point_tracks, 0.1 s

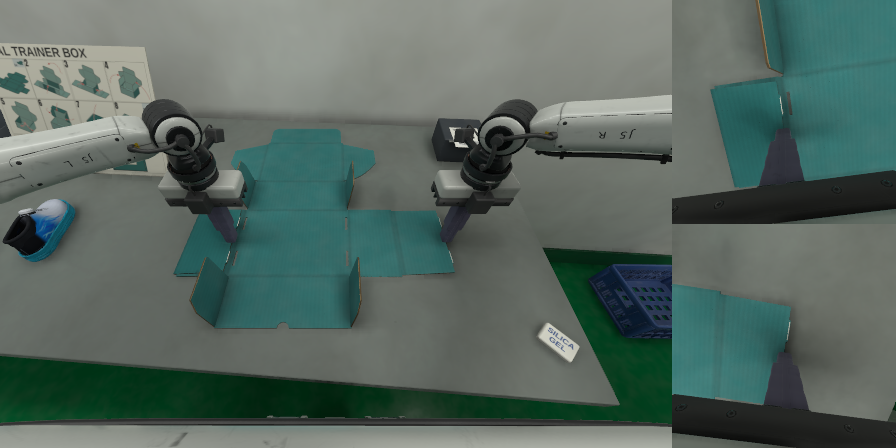R 243 24 573, 0 62 79, 100 0 0, 0. L -230 25 571, 0 62 79, 100 0 0, 0. Base. Head 0 52. Camera 484, 0 -62 -78
0: (467.7, 195.6, 0.478)
1: (441.4, 234.0, 0.573)
2: (450.6, 234.0, 0.573)
10: (208.9, 195.9, 0.477)
11: (234.1, 234.2, 0.571)
12: (225.0, 234.2, 0.571)
base: (0.000, 0.000, 0.000)
head: (0.001, 0.901)

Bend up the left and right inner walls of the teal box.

0: (469.5, 192.5, 0.472)
1: (442.6, 231.8, 0.566)
2: (451.8, 231.8, 0.566)
10: (203.4, 193.1, 0.472)
11: (229.7, 232.2, 0.567)
12: (220.5, 232.2, 0.567)
